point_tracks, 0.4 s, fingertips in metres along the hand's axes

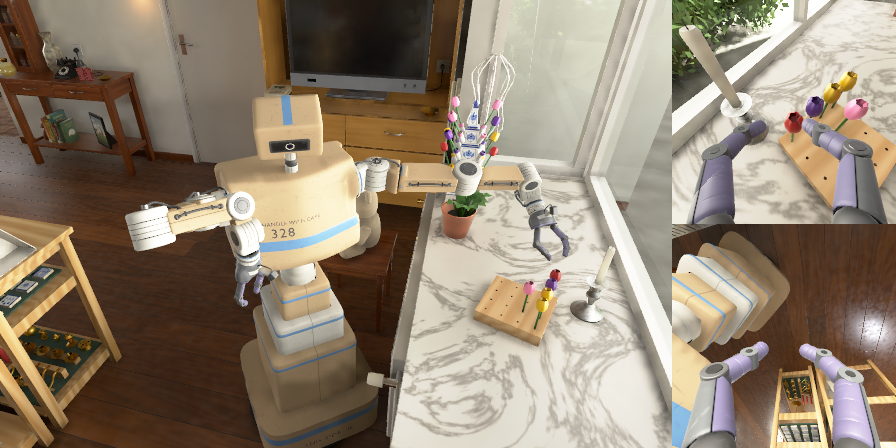R -240 200 1265, -8 75 65, -48 54 -69, 36, tips 0 -27 146, 0 26 147. L 706 96 1441, 25 91 -33, -96 18 -22, 42, tips 0 29 146, 0 -29 146. Base. Camera 1110, -2 -83 -56
0: (247.8, 264.7, 1.187)
1: (255.7, 287.8, 1.284)
2: (243.5, 300.8, 1.246)
3 thumb: (0.000, -0.027, 0.146)
4 index: (0.000, 0.026, 0.147)
10: (540.6, 219.1, 1.481)
11: (547.4, 255.0, 1.434)
12: (563.7, 251.2, 1.448)
13 thumb: (0.000, 0.029, 0.146)
14 index: (0.000, -0.029, 0.146)
base: (0.000, 0.000, 0.000)

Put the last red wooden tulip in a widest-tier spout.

0: (247.9, 264.6, 1.187)
1: (255.7, 287.8, 1.284)
2: (243.5, 300.8, 1.246)
10: (540.2, 223.4, 1.471)
11: (545.6, 259.8, 1.426)
12: (562.7, 256.3, 1.437)
14 index: (0.000, -0.030, 0.146)
